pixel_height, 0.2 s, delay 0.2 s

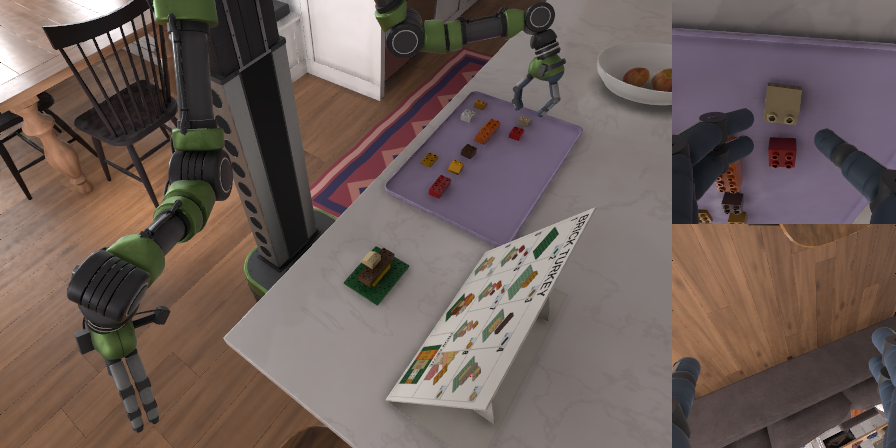R -382 688 228, -4 88 -48, 70 -32 -64, 126, tips 0 -75 146, 12 74 147, -12 74 147. L 504 812 1048, -17 96 -20, 77 0 -64, 46, tips 0 32 145, 12 -31 147, -12 -31 146. Base. Camera 872, -5 78 62, 100 7 0

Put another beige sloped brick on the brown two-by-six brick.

R127390184500500500500i500500500m500500500 L529109050501499500499t500500501i500500500m500500500 B500500500
